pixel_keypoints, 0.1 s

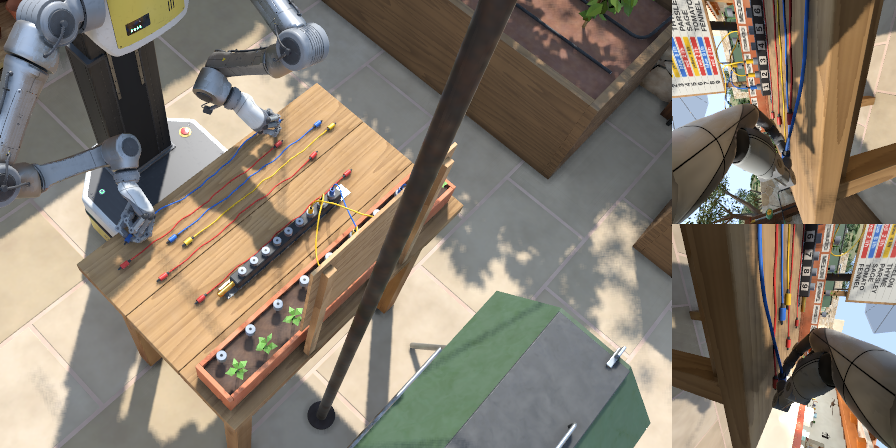R -545 38 1815, -45 88 13, 87 47 -13, 0, tips 18 41 122, 21 64 124, 7 49 67, -11 47 59. L -173 -302 2040, 63 -8 77, -53 -78 34, 0, tips 18 -40 122, 21 -63 123, 7 -49 66, -11 -47 59. Base. Camera 1708, 11 -46 -88

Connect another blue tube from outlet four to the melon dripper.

R311458497289516497295521497t502513494i500489495m500500499r500500500 L411343497439340498442347498t502486494i500510496m500500500r500500500 B500500500
